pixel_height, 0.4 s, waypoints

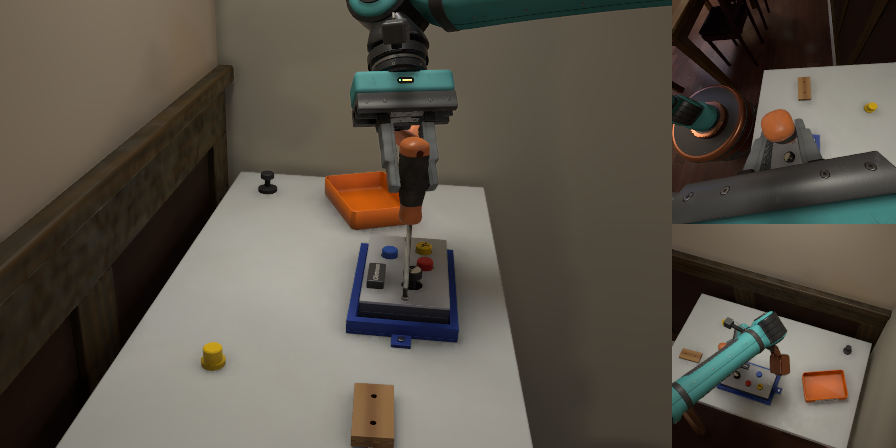R 90 282 735, 10 75 -66, -99 2 -13, 30. Camera 470, 1 42 91, 100 -3 0

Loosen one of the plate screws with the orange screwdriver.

R412179187500492500470
